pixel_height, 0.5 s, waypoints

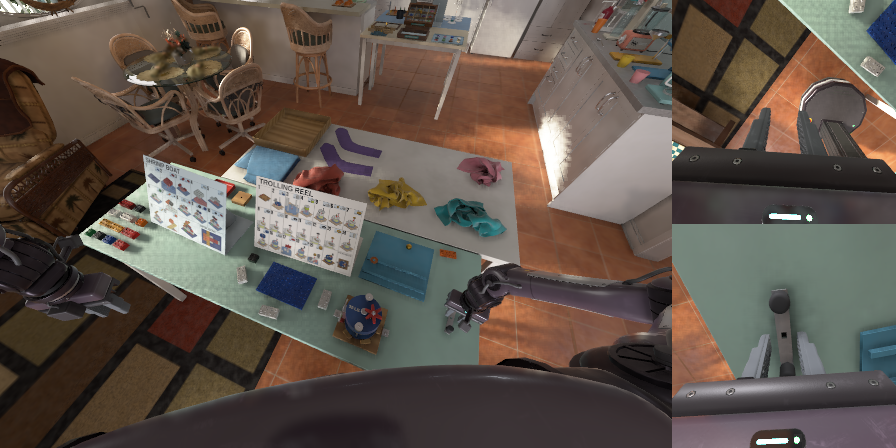R 398 824 243, 0 100 0, -86 0 51, 30. L -491 533 171, 0 100 0, 98 0 19, 31. Base. Camera 855, 0 79 61, 100 0 0

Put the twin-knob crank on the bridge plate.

R451317011500500500500 L112308322500500500500
